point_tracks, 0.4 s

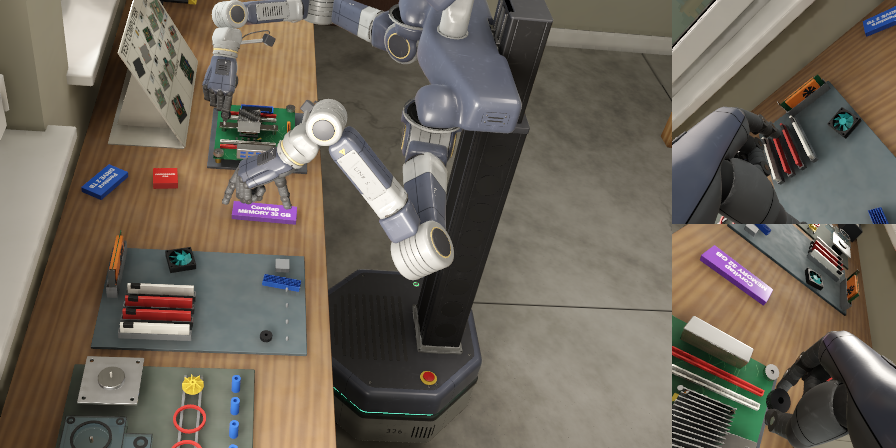R -272 -275 2059, -11 75 65, -6 65 -76, 8, tips 15 30 124, 15 63 125, 6 45 63, -10 43 56, -22 42 51. L -153 -43 1602, -12 75 65, 99 7 10, 72, tips 15 13 123, 15 -106 123, 6 -43 74, -10 -40 66, -21 -39 59. Base. Camera 1293, 11 -74 -66
0: (226.5, 69.9, 1.980)
1: (226.3, 108.8, 2.069)
2: (224.4, 115.1, 2.048)
3: (0.015, 0.030, 0.124)
4: (0.015, 0.063, 0.125)
5: (0.006, 0.045, 0.063)
6: (-0.010, 0.043, 0.056)
7: (-0.022, 0.042, 0.051)
10: (259.0, 150.7, 1.523)
11: (279.4, 202.5, 1.606)
12: (231.5, 199.1, 1.597)
13: (0.015, 0.013, 0.123)
14: (0.015, -0.106, 0.123)
15: (0.006, -0.043, 0.074)
16: (-0.010, -0.040, 0.066)
17: (-0.021, -0.039, 0.059)
base: (0.000, 0.000, 0.000)

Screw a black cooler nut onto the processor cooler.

0: (226.5, 70.0, 1.979)
1: (226.0, 109.8, 2.066)
2: (224.7, 114.3, 2.051)
3: (0.015, 0.042, 0.121)
4: (0.017, 0.052, 0.122)
6: (-0.011, 0.042, 0.056)
7: (-0.021, 0.041, 0.051)
10: (259.1, 151.0, 1.523)
11: (279.4, 202.8, 1.606)
12: (231.5, 199.3, 1.597)
13: (0.015, 0.012, 0.123)
14: (0.015, -0.106, 0.124)
base: (0.004, -0.040, 0.011)
